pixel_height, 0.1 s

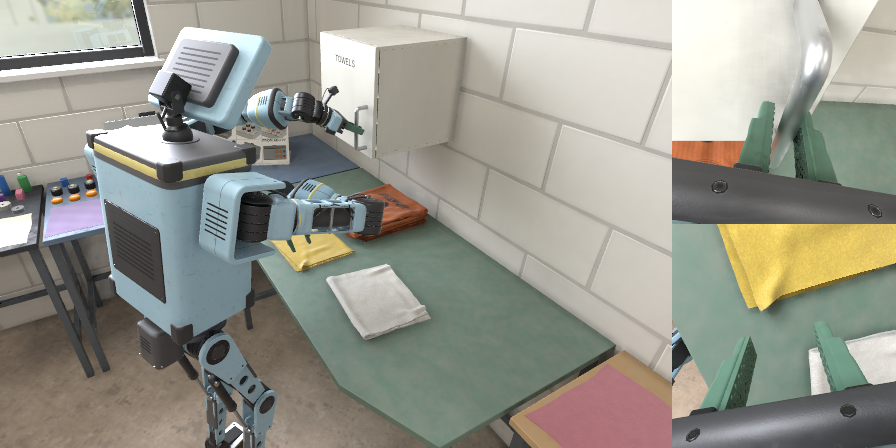R -130 830 1221, 21 97 12, 85 -25 47, 50. L 71 492 1400, 85 45 26, 29 0 -96, 18. Base. Camera 950, -1 52 85, 100 1 0

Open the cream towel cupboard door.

R300243120 L358129458500499501493 B500500500
